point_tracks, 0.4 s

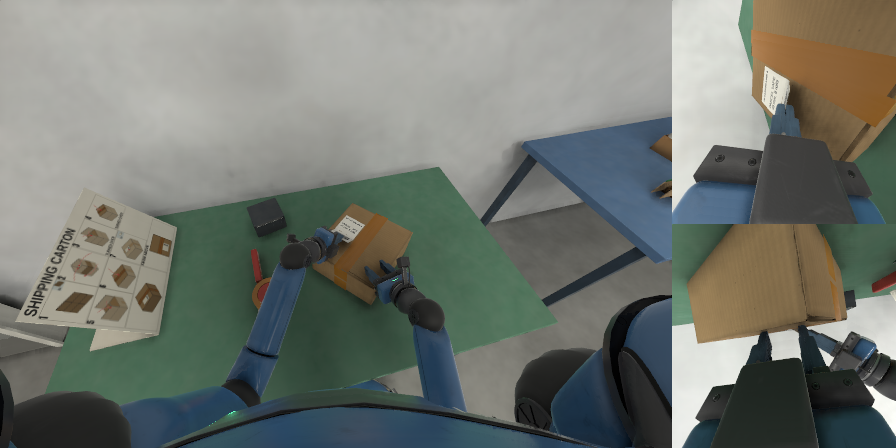R 118 133 744, -36 -31 88, -91 33 -25, 40. L 6 43 805, 47 -18 86, -33 87 37, 0. Base. Camera 819, 0 -61 -79
0: (398.0, 289.4, 0.638)
1: (383.5, 263.8, 0.751)
2: (365.8, 271.4, 0.736)
10: (316.9, 246.1, 0.701)
11: (335.8, 239.0, 0.809)
12: (337.9, 233.6, 0.801)
base: (0.000, 0.000, 0.000)

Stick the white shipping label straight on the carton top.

0: (397.4, 289.9, 0.643)
1: (383.0, 265.1, 0.757)
2: (365.5, 272.7, 0.742)
10: (316.6, 245.9, 0.702)
11: (334.8, 240.9, 0.812)
12: (338.3, 232.1, 0.800)
